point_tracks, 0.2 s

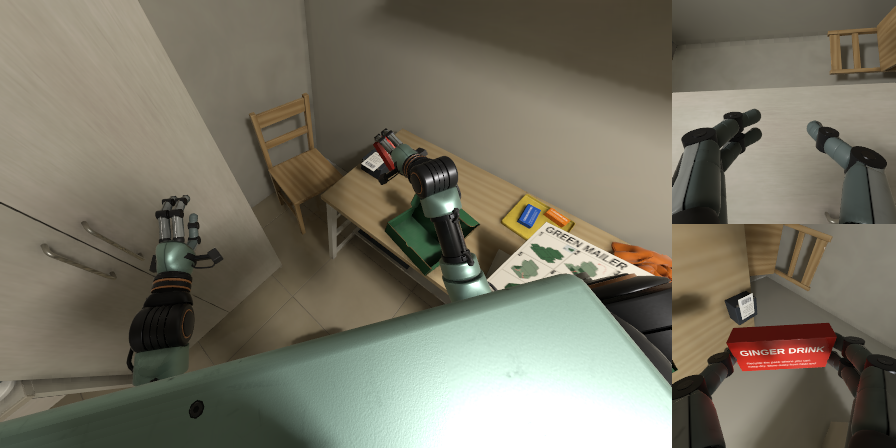R 159 -209 660, -16 -49 86, -59 -65 -48, 95, tips 0 -58 145, 12 54 146, -12 54 147. L -327 -28 495, -17 -86 49, -11 51 86, 50, tips 0 34 146, 12 -33 146, -12 -33 146. Base. Camera 858, 0 -52 -85
0: (407.4, 161.9, 0.557)
1: (398.6, 166.3, 0.687)
2: (379.8, 134.9, 0.633)
3: (0.000, -0.058, 0.145)
4: (0.012, 0.054, 0.146)
5: (-0.012, 0.054, 0.147)
10: (175.8, 261.9, 0.437)
11: (192.4, 218.6, 0.525)
12: (177.7, 200.8, 0.465)
13: (0.000, 0.034, 0.146)
14: (0.012, -0.033, 0.146)
15: (-0.012, -0.033, 0.146)
base: (0.000, 0.000, 0.000)

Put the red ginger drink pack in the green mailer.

0: (407.5, 161.8, 0.558)
1: (397.5, 164.3, 0.685)
2: (381.1, 136.9, 0.636)
3: (0.000, -0.040, 0.145)
4: (0.012, 0.039, 0.147)
5: (-0.012, 0.042, 0.148)
10: (176.2, 261.6, 0.437)
11: (192.7, 218.4, 0.526)
12: (177.9, 200.5, 0.466)
